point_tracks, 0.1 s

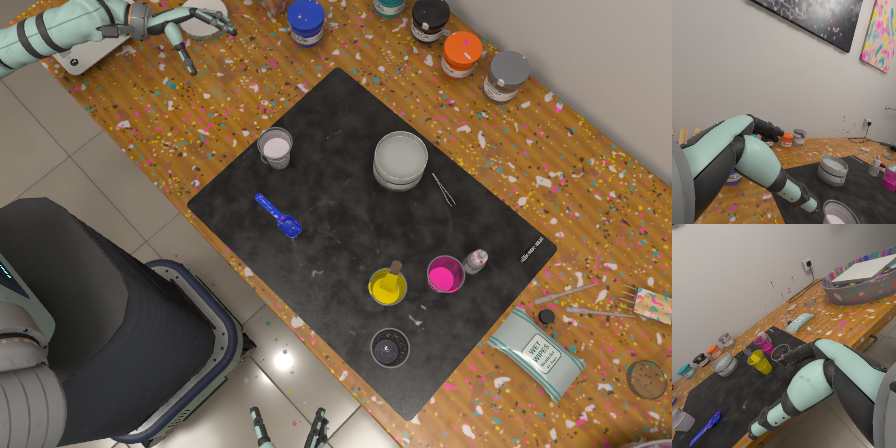R -72 286 810, -5 -79 61, 97 10 21, 81, tips 13 -10 103, 18 89 104, 3 90 105. L -221 -309 960, 69 68 26, -71 70 6, 81, tips 13 10 103, 18 -89 104, 3 -89 105. Camera 1808, -1 -30 -95
0: (286.9, 501.8, 0.736)
1: (253.6, 412.5, 0.799)
2: (320.0, 414.4, 0.820)
3: (0.013, -0.010, 0.103)
4: (0.018, 0.089, 0.104)
5: (0.003, 0.090, 0.105)
10: (158.4, -3.5, 0.929)
11: (191.0, 69.7, 0.963)
12: (230.4, 29.0, 0.957)
13: (0.013, 0.010, 0.103)
14: (0.018, -0.089, 0.104)
15: (0.003, -0.089, 0.105)

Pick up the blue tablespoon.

0: (287.9, 499.0, 0.754)
1: (255.4, 411.9, 0.817)
2: (320.3, 413.7, 0.838)
10: (161.8, 3.8, 0.947)
11: (193.6, 75.4, 0.981)
12: (232.3, 35.5, 0.975)
